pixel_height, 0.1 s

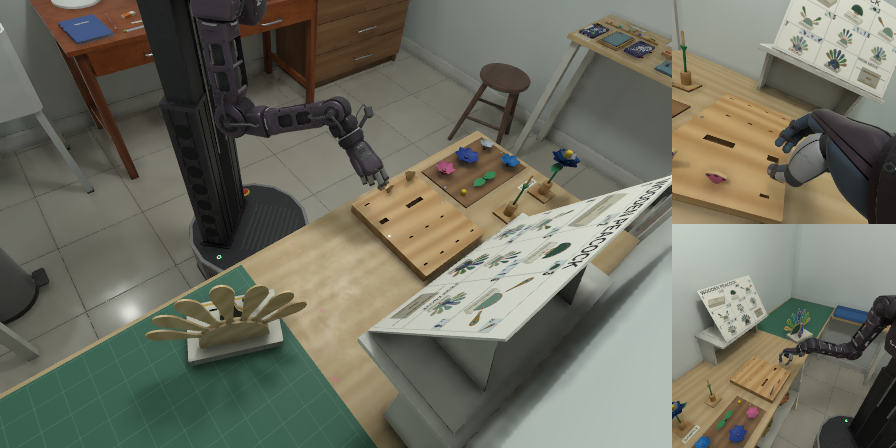R 160 695 707, 36 93 3, 46 -15 -88, 23, tips 13 22 104, 20 57 105, 5 57 105, -8 34 56, -18 33 50. Base. Camera 791, 6 78 63, 100 -8 0

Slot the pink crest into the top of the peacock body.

R385179066503496492501t500500500i500501500m500501500r500500500l500500500 B500500500
